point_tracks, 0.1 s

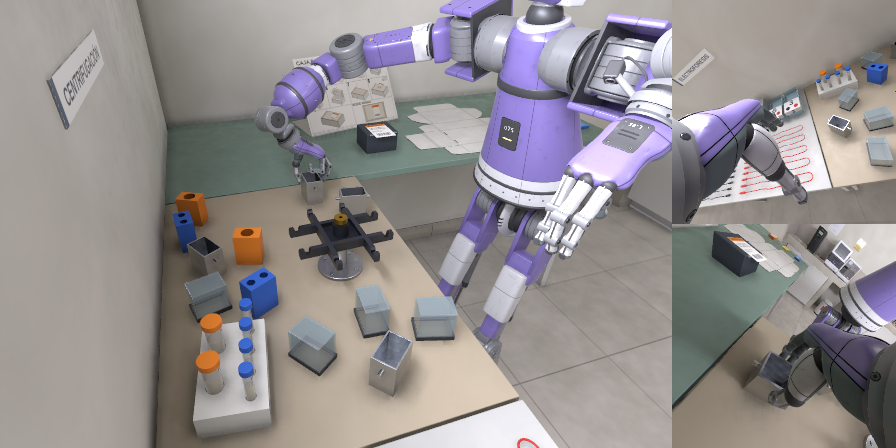R -73 -137 1236, 0 82 57, 94 -19 27, 51, tips 15 13 124, 24 80 126, 6 79 125, -10 40 66. L 301 0 532, 0 83 56, 84 -30 44, 96, tips 15 12 123, 21 -106 124, 4 -106 125, -13 -107 122. Base. Camera 657, 0 -83 -56
0: (308.6, 138.0, 1.168)
1: (298.4, 178.2, 1.227)
2: (321.7, 174.4, 1.246)
3: (0.015, 0.013, 0.124)
4: (0.024, 0.080, 0.126)
5: (0.006, 0.079, 0.125)
6: (-0.010, 0.040, 0.066)
10: (608.5, 133.4, 0.464)
11: (599.7, 209.9, 0.557)
12: (545.1, 237.9, 0.506)
13: (0.015, 0.012, 0.123)
14: (0.021, -0.106, 0.124)
15: (0.004, -0.106, 0.125)
16: (-0.013, -0.107, 0.122)
base: (0.000, 0.000, 0.000)

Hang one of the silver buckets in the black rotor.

0: (308.7, 138.7, 1.169)
1: (299.8, 178.6, 1.229)
2: (320.4, 175.2, 1.246)
3: (0.015, 0.017, 0.124)
4: (0.024, 0.075, 0.126)
5: (0.006, 0.074, 0.125)
6: (-0.010, 0.040, 0.065)
10: (608.4, 133.3, 0.464)
11: (599.6, 209.8, 0.557)
12: (545.0, 237.7, 0.506)
